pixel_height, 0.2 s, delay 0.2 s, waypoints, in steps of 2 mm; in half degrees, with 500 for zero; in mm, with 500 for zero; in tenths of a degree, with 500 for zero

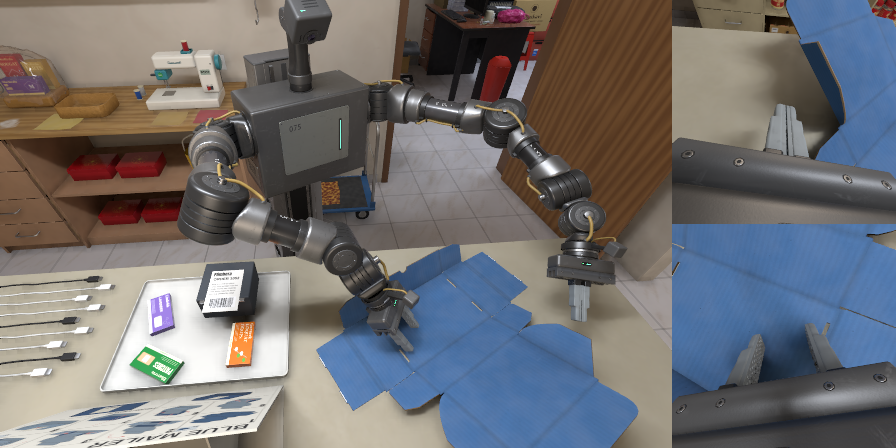R 161 685 373, 57 79 -23, -37 0 -93, 50. L 505 613 375, -17 57 -80, -98 0 22, 0. Base. Camera 1544, -1 68 73, 100 1 0

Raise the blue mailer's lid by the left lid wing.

R409333432501500501516 L578316465500499501505 B500500500
